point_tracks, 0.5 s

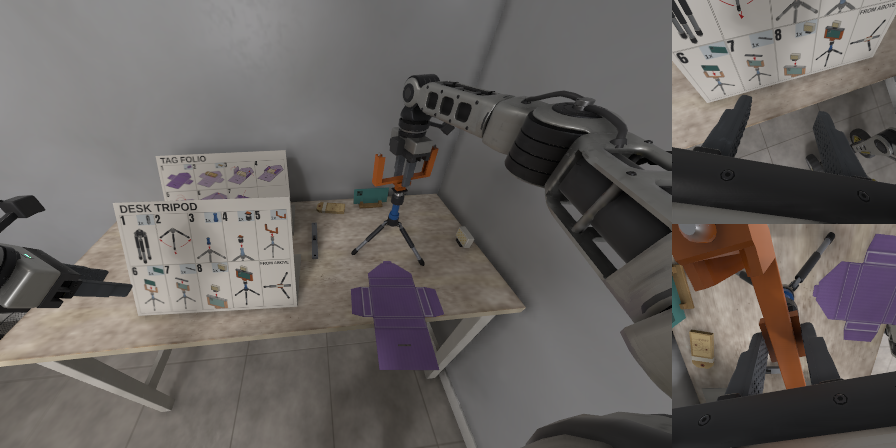R 181 -126 615, 0 75 66, 31 63 -71, 33. L -391 100 385, 21 34 92, 91 27 -31, 60. Base. Head -14 41. Camera 1341, 0 -75 -66
0: (410.7, 132.8, 0.536)
1: (396.1, 172.7, 0.634)
2: (406.1, 182.0, 0.596)
10: (-3.9, 271.3, 0.275)
11: (121.8, 289.9, 0.373)
12: (94.2, 273.3, 0.397)
base: (0.000, 0.000, 0.000)
head: (-0.244, 0.720)

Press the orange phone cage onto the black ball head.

0: (408.4, 145.0, 0.556)
1: (397.2, 184.7, 0.642)
2: (400.9, 188.4, 0.628)
10: (-3.4, 271.2, 0.275)
11: (122.1, 289.8, 0.373)
12: (94.5, 273.2, 0.398)
